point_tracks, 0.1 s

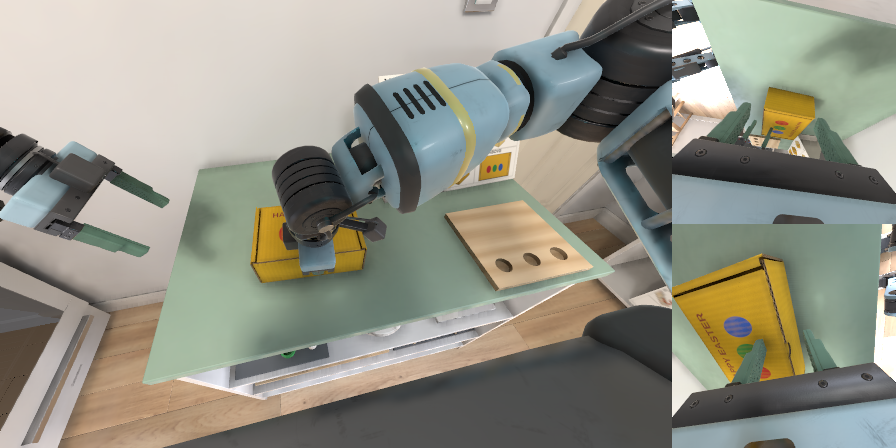R -37 55 431, -5 43 90, 13 90 -42, 53. L -294 -2 361, 52 47 71, -16 -77 62, 89. Base. Head -12 50. Camera 451, 0 -64 -77
0: (313.1, 225.8, 0.323)
1: (313.4, 234.7, 0.446)
2: (317.2, 271.8, 0.416)
10: (37.5, 173.9, 0.276)
11: (158.8, 197.5, 0.395)
12: (134.2, 251.0, 0.327)
base: (0.000, 0.000, 0.000)
head: (-0.209, 0.872)

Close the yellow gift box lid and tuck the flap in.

0: (317.0, 213.9, 0.307)
1: (315.0, 223.1, 0.434)
2: (321.0, 269.8, 0.396)
10: (37.8, 173.9, 0.276)
11: (158.9, 197.6, 0.395)
12: (134.3, 251.0, 0.327)
head: (-0.212, 0.871)
